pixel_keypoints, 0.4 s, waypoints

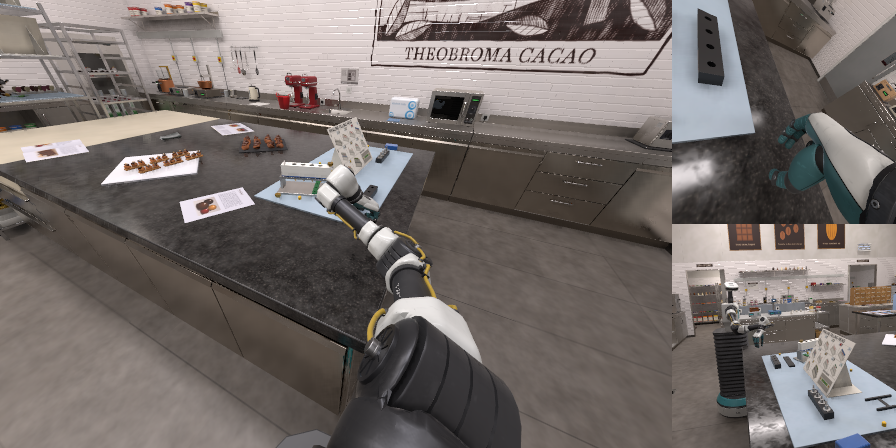R 103 -5 838, -3 81 58, 92 -21 33, 41, tips 15 19 125, 23 75 125, 6 75 125, -10 41 66, -21 39 59. Base. Head -58 34. Camera 563, 3 -81 -58

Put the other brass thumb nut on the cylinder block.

R530454500520499502532494498t500500500i501500500m500500500r500500500l500500500 B541508490 E503500
